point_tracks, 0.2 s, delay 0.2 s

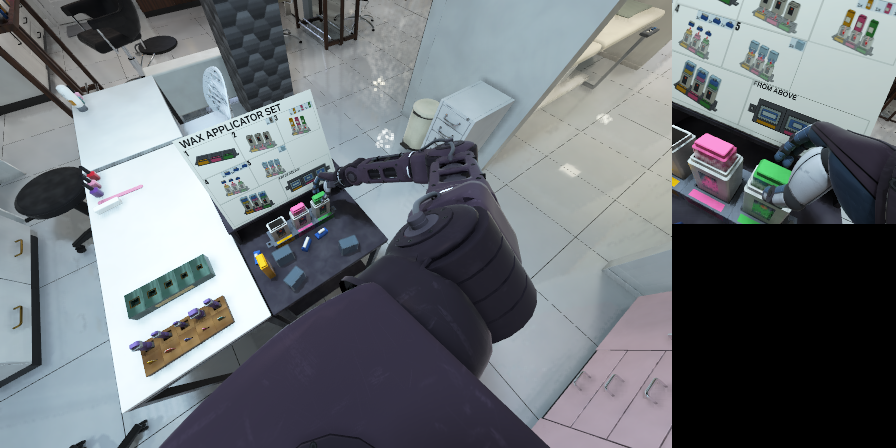R -59 -106 795, -36 64 68, -53 -74 42, 31, tips 13 14 105, 20 57 106, 5 58 106, -8 34 50, -18 34 45. Base. Head -44 61. Camera 783, 0 -48 -88
0: (329.9, 165.5, 0.714)
1: (321.9, 198.1, 0.784)
2: (314.7, 188.3, 0.806)
3: (0.013, 0.014, 0.105)
4: (0.020, 0.057, 0.106)
5: (0.005, 0.058, 0.106)
6: (-0.008, 0.034, 0.050)
7: (-0.018, 0.034, 0.045)
base: (0.000, 0.000, 0.000)
head: (-0.766, 1.064)

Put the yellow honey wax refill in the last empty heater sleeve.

0: (313.3, 168.0, 0.668)
1: (313.6, 205.3, 0.733)
2: (298.9, 194.8, 0.754)
3: (0.013, 0.010, 0.105)
4: (0.020, 0.069, 0.105)
5: (0.005, 0.069, 0.105)
6: (-0.008, 0.034, 0.055)
7: (-0.018, 0.032, 0.049)
